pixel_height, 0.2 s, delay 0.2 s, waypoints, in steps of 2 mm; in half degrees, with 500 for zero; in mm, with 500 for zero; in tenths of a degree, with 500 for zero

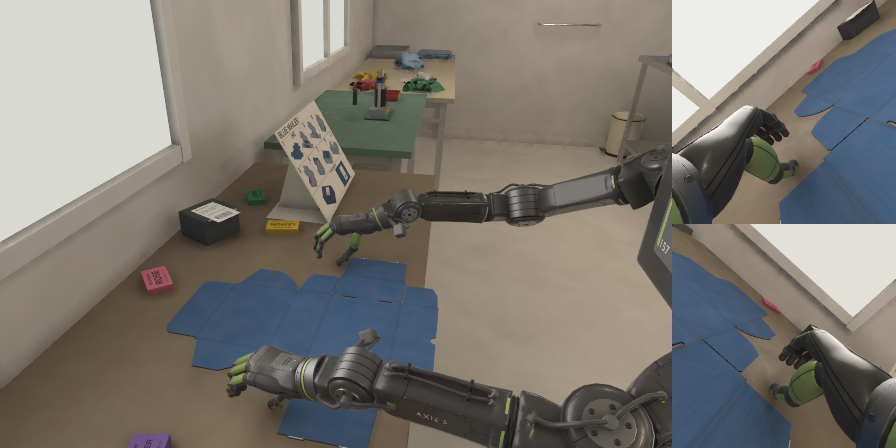R -13 608 1050, -45 89 -2, -89 -45 -3, 39, tips 15 20 124, 21 74 126, 4 75 125, -12 75 122, -28 77 109. L -123 604 602, -40 89 22, 78 46 -43, 40, tips 15 -20 124, 21 -74 126, 4 -75 125, -12 -75 122, -28 -77 109. Base. Camera 1435, 0 44 90, 100 0 0

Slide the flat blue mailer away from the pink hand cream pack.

R330257412500500500501t500498500i500500500m500500500r500500500l500500500 L260392413500500501501t500501500i500500500m500499500r500500500l500500500 B500500500
